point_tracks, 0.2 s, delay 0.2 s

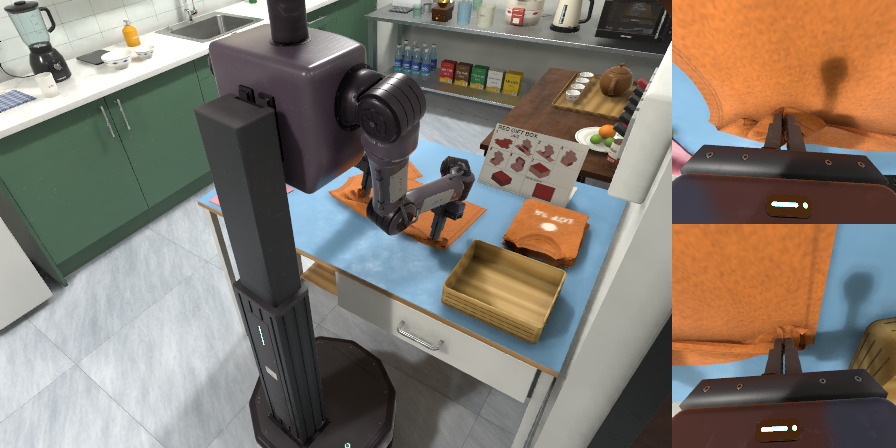R 302 31 1371, -19 90 39, 74 39 -54, 3. L 103 -113 1560, -19 91 38, 74 39 -55, 7. Base. Camera 1739, -6 -77 -63
0: (445.3, 196.8, 1.325)
1: (431.0, 231.8, 1.378)
2: (437.5, 234.8, 1.365)
10: (372.3, 157.0, 1.514)
11: (367.7, 191.7, 1.552)
12: (361.6, 189.0, 1.567)
base: (0.000, 0.000, 0.000)

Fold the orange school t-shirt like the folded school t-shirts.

0: (444.8, 196.5, 1.322)
1: (431.1, 231.7, 1.375)
2: (437.0, 234.4, 1.364)
10: (371.5, 156.3, 1.508)
11: (367.3, 191.0, 1.548)
12: (361.1, 188.2, 1.563)
